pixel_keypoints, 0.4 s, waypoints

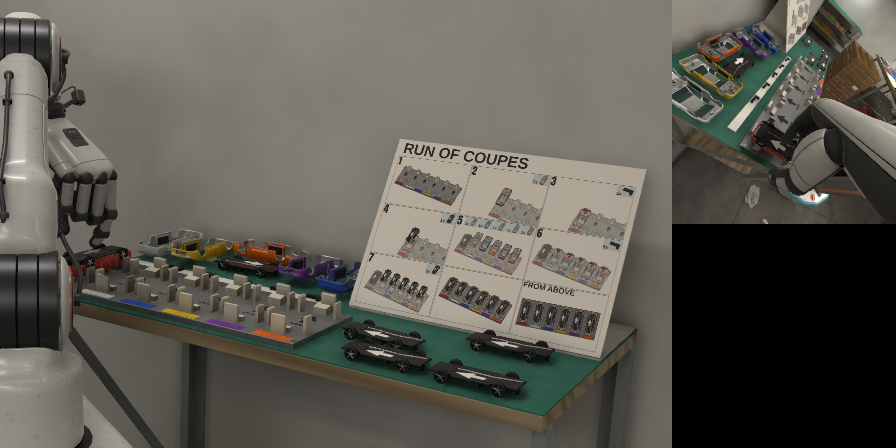R -442 12 1853, -17 95 28, 84 28 -46, 31, tips 21 30 177, 22 103 178, 9 62 105, -14 57 94, -31 55 84. Base. Camera 497, 5 -98 -21

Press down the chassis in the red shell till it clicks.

R252418500235511500255523501t500501500i500500500m500500500r500500500l500500499 B500500500
